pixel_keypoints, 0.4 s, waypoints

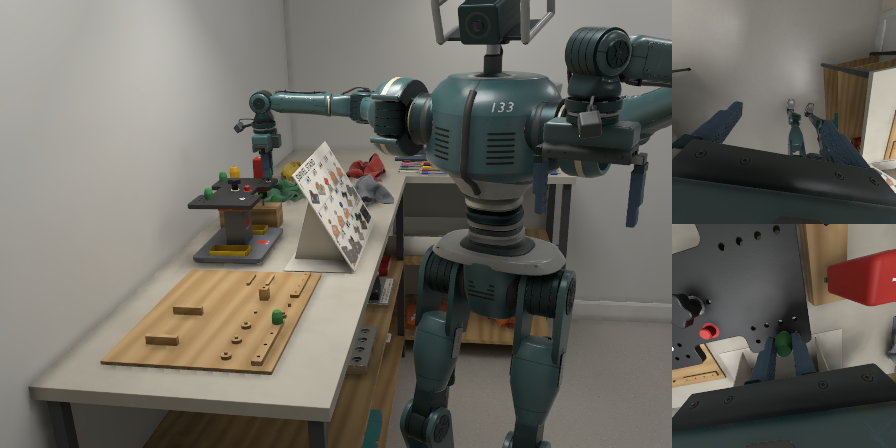R -202 -152 1937, 5 95 32, 18 -33 93, 22. L 337 -18 887, 4 95 32, -81 -15 56, 110. Base. Camera 673, -4 -95 -32

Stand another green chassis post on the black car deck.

R428365501430427504432423498 L753347500 B500500500
